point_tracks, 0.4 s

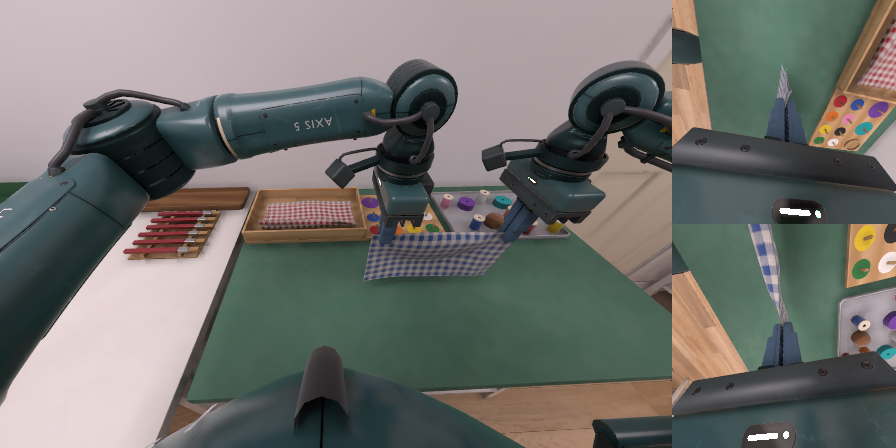R 298 15 386, 1 72 69, -5 -69 72, 2. L 83 18 380, -1 71 70, -4 -70 71, 2. Base. Camera 437, 0 -75 -66
0: (554.7, 169.9, 0.303)
1: (511.8, 236.4, 0.378)
2: (504.1, 227.2, 0.393)
10: (398.7, 171.9, 0.296)
11: (382.9, 229.0, 0.388)
12: (385.4, 238.6, 0.372)
base: (0.000, 0.000, 0.000)

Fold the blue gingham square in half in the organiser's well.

0: (522.8, 157.7, 0.311)
1: (484.3, 222.1, 0.392)
2: (478.8, 214.1, 0.406)
10: (369.2, 159.2, 0.305)
11: (360.3, 214.6, 0.402)
12: (362.0, 225.1, 0.385)
